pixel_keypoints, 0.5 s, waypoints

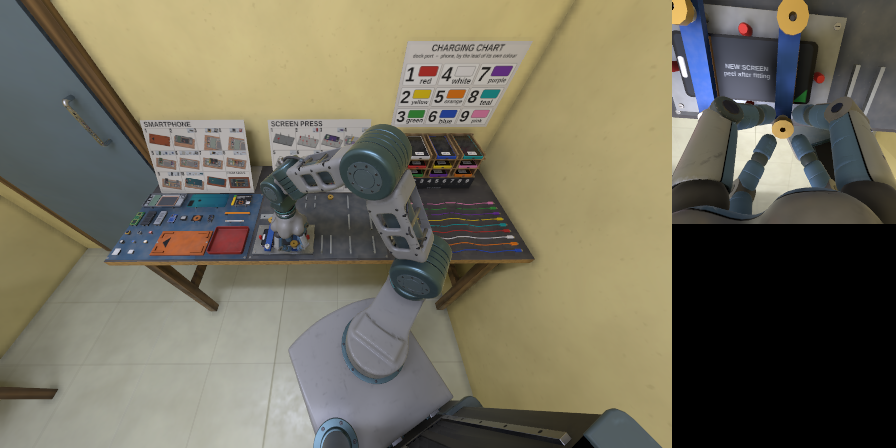R -145 64 774, 0 62 79, 76 51 -40, 34, tips 0 -26 157, 26 0 157, 0 27 158, -26 0 158. Base. Head -27 52. Camera 716, 0 -62 -79

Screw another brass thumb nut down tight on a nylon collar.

R452493501453521498462531504t500504500i495500500m500495500r506500499 B500500500
